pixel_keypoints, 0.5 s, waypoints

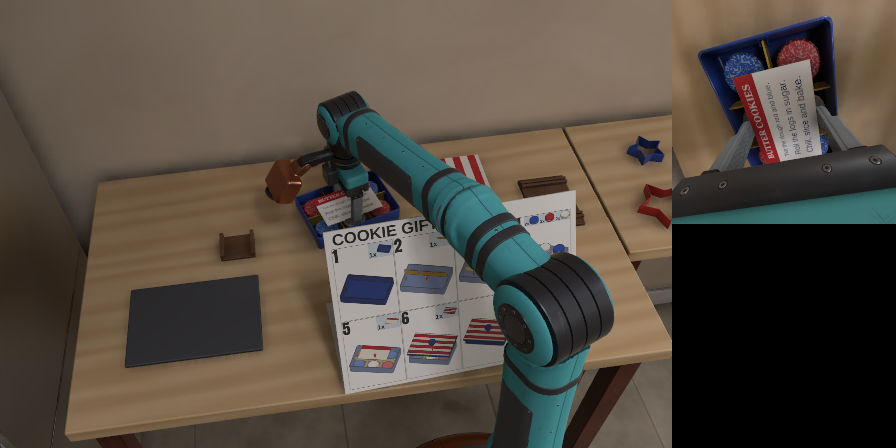R 23 -48 1412, 4 65 76, 41 68 -60, 79. Base. Camera 1088, -3 -65 -76

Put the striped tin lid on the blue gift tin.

R509405503499440506522494500 B500500500
